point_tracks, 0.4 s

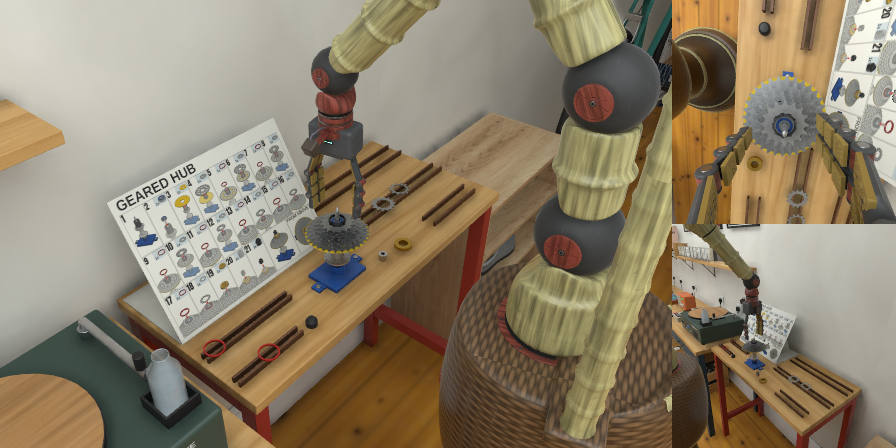R 1 -42 1268, 1 79 61, -86 -30 41, 78. Base. Camera 919, -1 -80 -60
0: (335.0, 149.1, 1.195)
1: (357.2, 208.8, 1.248)
2: (314.6, 194.5, 1.288)
base: (0.000, 0.000, 0.000)

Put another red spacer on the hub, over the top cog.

0: (318.6, 166.2, 1.156)
1: (336.0, 224.9, 1.214)
2: (305.0, 214.1, 1.243)
